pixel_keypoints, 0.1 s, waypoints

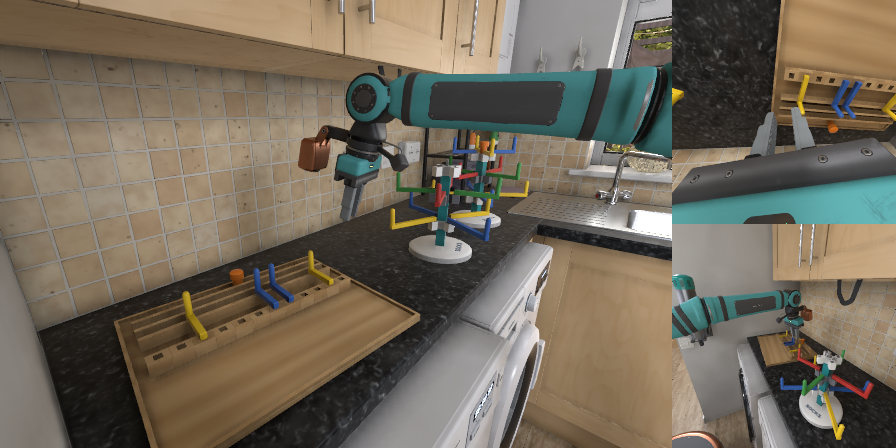R 28 -25 665, -19 89 41, -48 28 -83, 22. Base. Camera 363, -2 -95 -31

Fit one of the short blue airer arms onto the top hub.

R487432440487514443473523446 B500500500
